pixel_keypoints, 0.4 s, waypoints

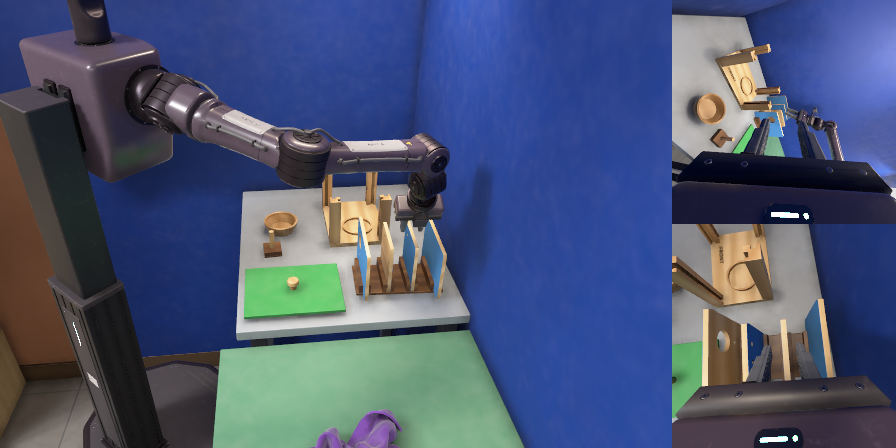R 194 6 1349, -4 48 88, 100 -3 7, 34. L -294 -274 1478, 94 34 5, 27 -64 -72, 40. Base. Camera 1766, 2 -84 -55

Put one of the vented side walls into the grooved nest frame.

R582488518563523517583522517 L354331500 B500500500
